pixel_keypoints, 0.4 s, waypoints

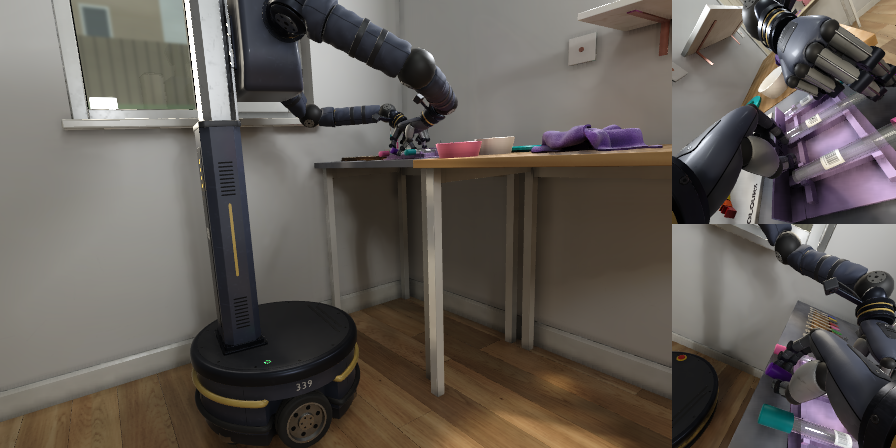R 210 -256 1351, -38 90 22, -52 -41 75, 15, tips 15 30 124, 24 59 126, 6 59 125, -10 43 55, -22 42 51. L 315 -273 1451, 29 96 -2, -62 21 76, 7, tips 15 -31 125, 15 -63 126, 6 -44 74, -10 -40 66, -21 -39 59. Base. Camera 807, -6 -98 -17

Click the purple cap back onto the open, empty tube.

R570339490561392505558389496t501512497i500494498m500494498r500499501l501499501 L573344500579393503587387497t500500500i500501499m500500500r500500500l500500500 B500500500
